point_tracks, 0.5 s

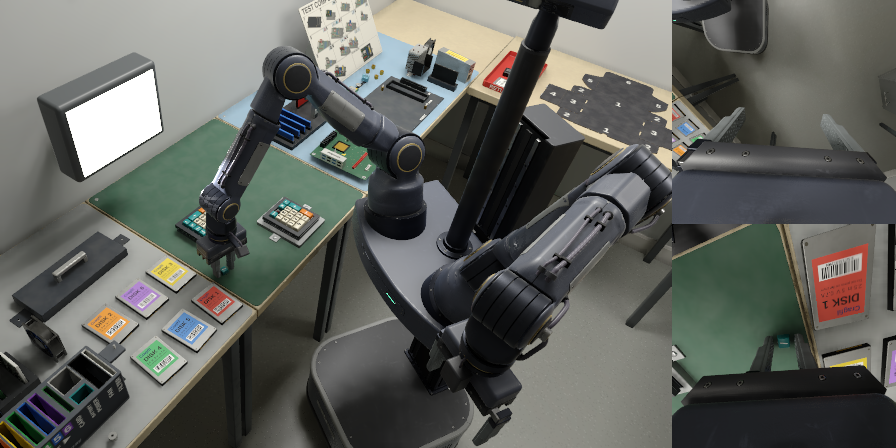R -277 109 1309, -11 70 71, -71 45 -55, 30. L 174 250 763, -11 69 71, 42 68 -60, 110. Base. Camera 1054, 11 -69 -71
0: (220.7, 233.9, 1.224)
1: (230.8, 262.2, 1.323)
2: (214.2, 272.1, 1.295)
10: (482.2, 354.5, 0.677)
11: (482.9, 439.5, 0.724)
12: (432.2, 359.6, 0.801)
base: (0.000, 0.000, 0.000)

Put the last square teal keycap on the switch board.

0: (220.9, 234.5, 1.225)
1: (228.2, 264.3, 1.319)
2: (217.2, 270.9, 1.301)
10: (482.2, 354.3, 0.677)
11: (482.9, 439.4, 0.724)
12: (432.2, 359.5, 0.801)
